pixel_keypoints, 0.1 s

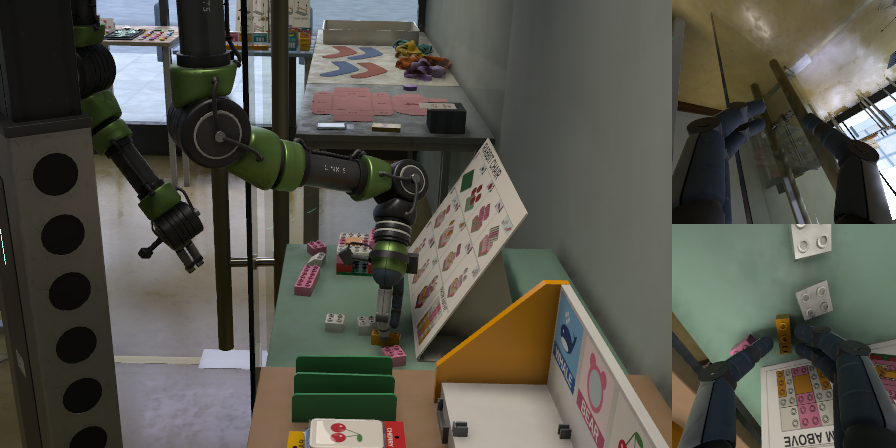R 84 168 1295, -2 93 37, 22 -36 91, 23, tips 0 -21 146, 12 20 147, -12 20 147. L -338 69 1719, 7 49 87, -66 -63 41, 41, tips 0 29 145, 12 -28 147, -12 -28 147. Base. Camera 1436, 2 -93 -37

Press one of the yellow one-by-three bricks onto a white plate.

R552560504547666504551648503t500500500i500500500m500500500 L335505500340530501358559499t500500500i500499500m500499500 B500500500
